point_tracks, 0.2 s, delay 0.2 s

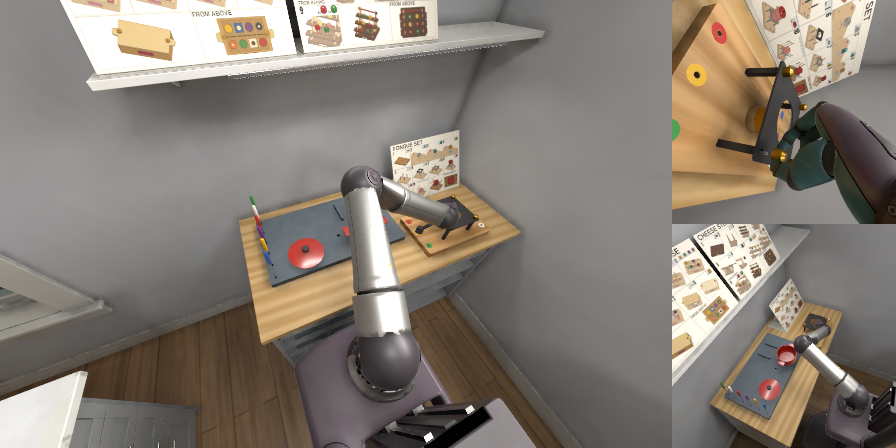R 474 -4 922, 67 46 57, -5 -75 66, 4, tips 15 33 124, 16 60 125, 7 45 63, -10 43 56, -22 42 51. Base. Camera 832, 0 -65 -76
0: (438.4, 207.2, 0.853)
1: (451.5, 224.2, 0.913)
2: (449.1, 219.7, 0.930)
3: (0.015, 0.033, 0.124)
4: (0.016, 0.060, 0.125)
5: (0.007, 0.045, 0.063)
6: (-0.010, 0.043, 0.056)
7: (-0.022, 0.042, 0.051)
base: (0.000, 0.000, 0.000)

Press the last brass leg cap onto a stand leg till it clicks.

0: (436.5, 209.1, 0.863)
1: (450.0, 225.5, 0.923)
2: (448.0, 222.0, 0.937)
3: (0.015, 0.043, 0.121)
4: (0.017, 0.051, 0.122)
6: (-0.010, 0.043, 0.055)
7: (-0.021, 0.042, 0.050)
